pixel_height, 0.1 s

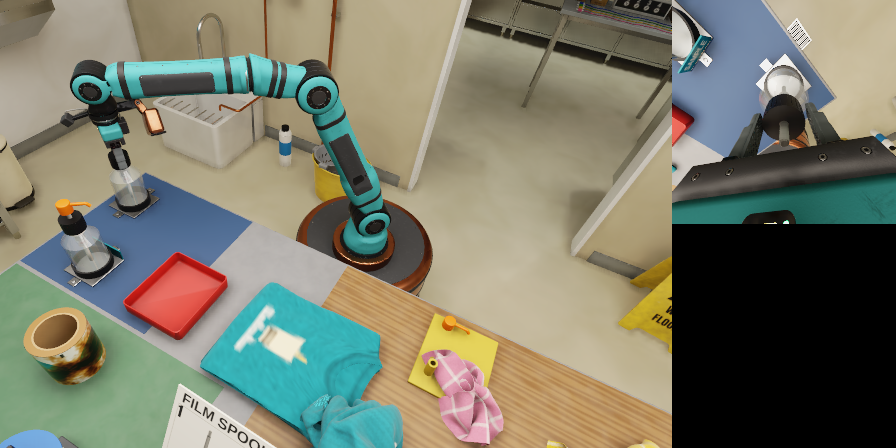R -538 746 932, 0 100 0, -55 0 83, 59. Base. Camera 917, 7 71 70, 100 -9 0

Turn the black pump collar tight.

R118157172500438500500 B500500500
